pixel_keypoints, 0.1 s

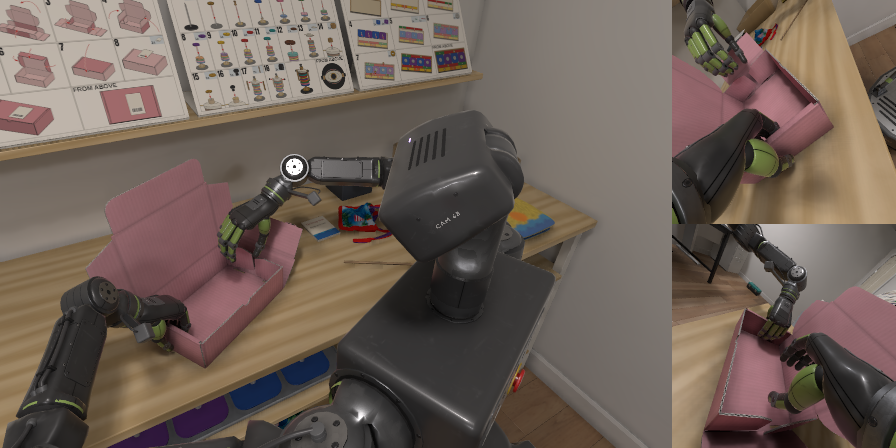R -207 68 953, -26 90 35, -68 8 -72, 50, tips 15 14 125, 21 79 125, 4 80 126, -13 79 122, -27 82 109. L -328 240 854, -2 82 58, -56 47 -68, 6, tips 14 -36 125, 21 -57 125, 4 -56 125, -13 -55 122, -27 -56 109. Base. Camera 1466, 2 -82 -57

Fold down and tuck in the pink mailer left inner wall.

R418487508421554509396561509t500500500i500500500r500500500l500500500 L326612500335680502343669498t499494498i500502499m500502499r500501500l500500500 B500500500
